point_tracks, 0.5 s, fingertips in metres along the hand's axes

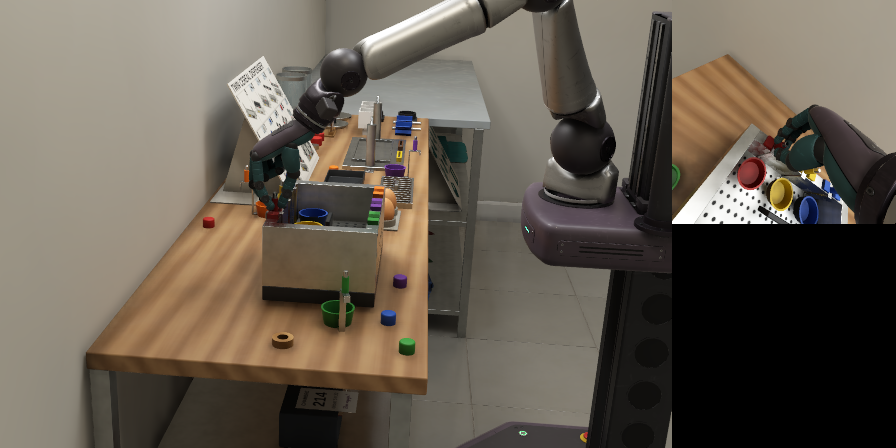R -99 -38 1442, 1 95 32, -100 1 -1, 2, tips 15 38 124, 24 56 125, 6 53 125, -10 43 56, -22 42 51. Base. Camera 593, 3 -94 -33
0: (272.7, 128.0, 1.404)
1: (281.4, 199.6, 1.442)
2: (268.2, 199.7, 1.442)
3 thumb: (0.015, 0.038, 0.124)
4 index: (0.024, 0.056, 0.125)
5 middle: (0.006, 0.053, 0.125)
6 ring: (-0.010, 0.043, 0.056)
7 little: (-0.022, 0.042, 0.051)
base: (0.000, 0.000, 0.000)

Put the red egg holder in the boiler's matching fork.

0: (274.2, 113.5, 1.392)
1: (288.4, 185.9, 1.431)
2: (264.4, 186.2, 1.430)
3 thumb: (0.015, 0.030, 0.125)
4 index: (0.024, 0.064, 0.126)
5 middle: (0.006, 0.064, 0.125)
6 ring: (-0.010, 0.040, 0.060)
7 little: (-0.022, 0.040, 0.054)
